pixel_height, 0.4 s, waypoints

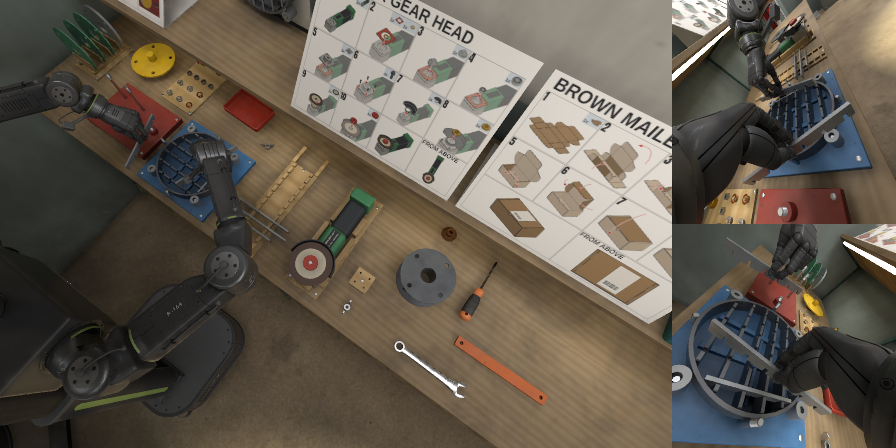R -363 926 523, -4 100 4, -61 -6 79, 0, tips 12 33 104, 20 44 106, 5 44 105, -8 35 47, -18 35 43. L -551 894 582, 7 100 -2, -98 7 19, 0, tips 13 -33 104, 20 -43 105, 5 -44 105, -8 -36 47, -18 -35 43. Base. Camera 1013, 2 94 34, 100 -2 0

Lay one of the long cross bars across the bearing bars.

R192159072502467501500t506536476i495479488m499482488r500500500l500500500 L138138119500500500501t507465479i493524484m498518488r500501500l500500500 B500500500
